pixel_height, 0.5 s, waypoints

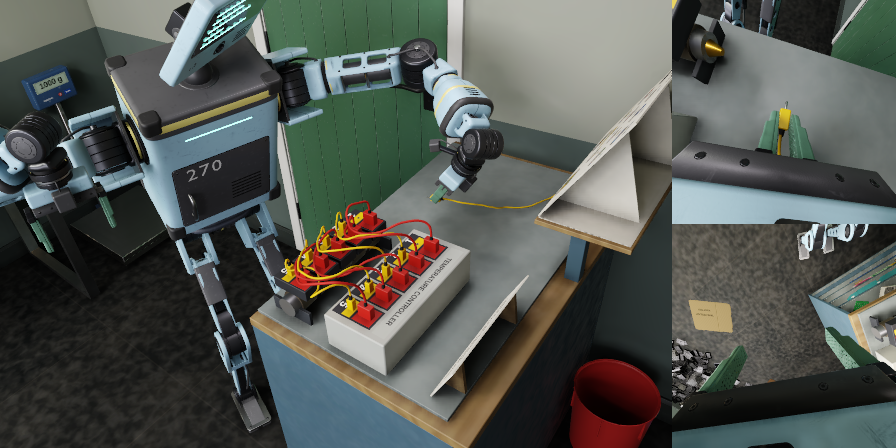R -567 626 873, 0 100 0, 85 0 52, 110. L 166 841 1193, -43 84 32, 60 0 80, 15. Base. Camera 936, -7 60 80, 99 11 0

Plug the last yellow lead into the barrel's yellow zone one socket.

R080231310 L423176160467551472485 B500500500
